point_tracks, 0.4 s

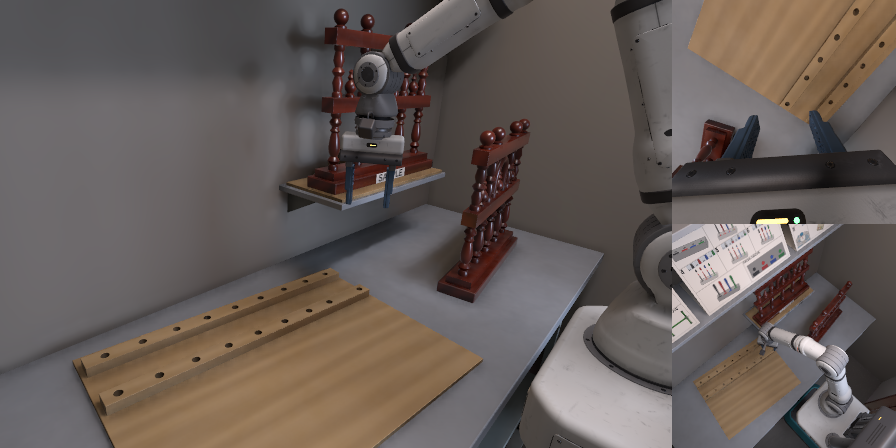R 60 -47 799, -6 93 36, -99 -10 11, 60. Base. Camera 494, 6 -93 -36
0: (372.4, 134.4, 0.756)
1: (387.8, 200.1, 0.795)
2: (346.0, 196.1, 0.804)
base: (0.000, 0.000, 0.000)

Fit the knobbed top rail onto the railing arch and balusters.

0: (335.8, 172.4, 0.697)
1: (354.5, 240.6, 0.738)
2: (309.3, 237.3, 0.740)
